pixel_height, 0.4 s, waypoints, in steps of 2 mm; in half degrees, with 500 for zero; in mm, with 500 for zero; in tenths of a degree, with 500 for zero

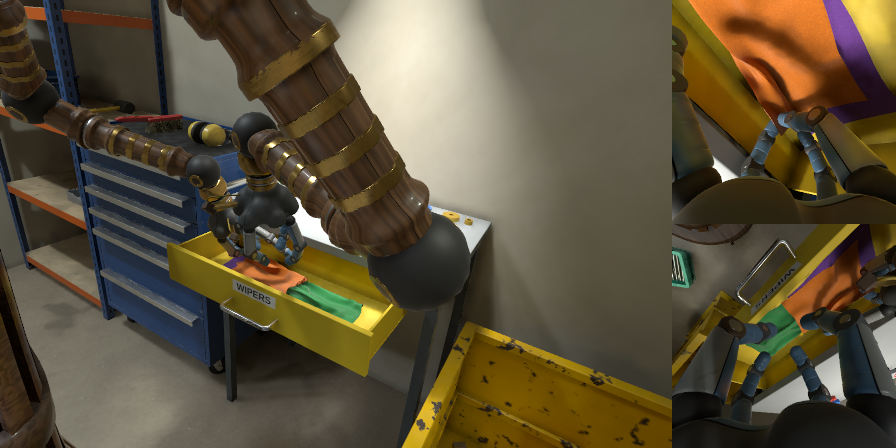R -107 434 788, 9 96 25, 46 -26 85, 34, tips 0 -27 178, 45 0 179, 0 27 179, -45 0 179. L -198 563 1009, 35 90 26, -37 39 -84, 0, tips 0 1 173, 140 0 161, 0 -17 179, -45 0 179. Base. Camera 1342, 3 41 91, 100 -8 0

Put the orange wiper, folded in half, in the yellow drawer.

R271251454500500500501t500500500i500500500m500500500r500500500 L259249390500500500500t500494496i500500500m500514492r500500501 B477496510
